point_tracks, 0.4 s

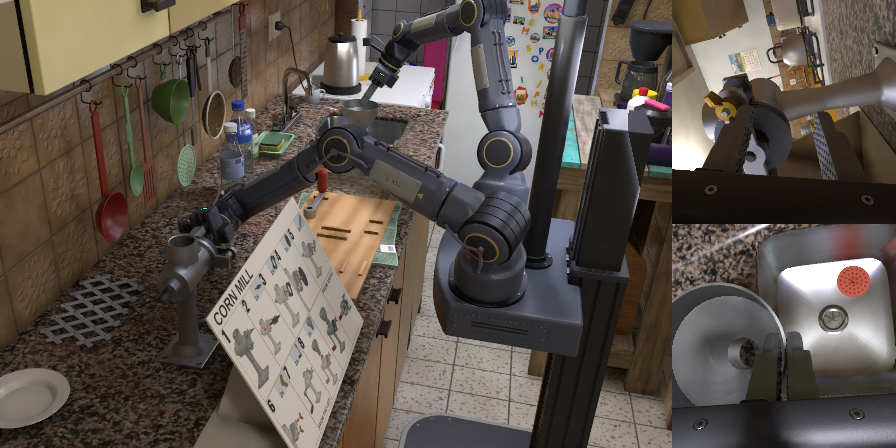R 82 -358 2094, -53 73 44, 23 -37 90, 4. L -281 66 1420, -23 45 -87, 27 88 38, 46. Base. Camera 853, 3 -89 -46
0: (386.4, 65.5, 2.042)
1: (362.5, 100.6, 2.083)
2: (364.2, 98.7, 2.105)
10: (214.9, 228.8, 1.524)
11: (197.8, 270.8, 1.432)
12: (186.2, 241.9, 1.407)
base: (0.000, 0.000, 0.000)

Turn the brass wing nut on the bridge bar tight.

0: (386.8, 65.3, 2.041)
1: (363.0, 100.2, 2.085)
2: (364.3, 98.7, 2.103)
10: (213.7, 217.5, 1.512)
11: (192.3, 259.7, 1.424)
12: (189.2, 230.3, 1.393)
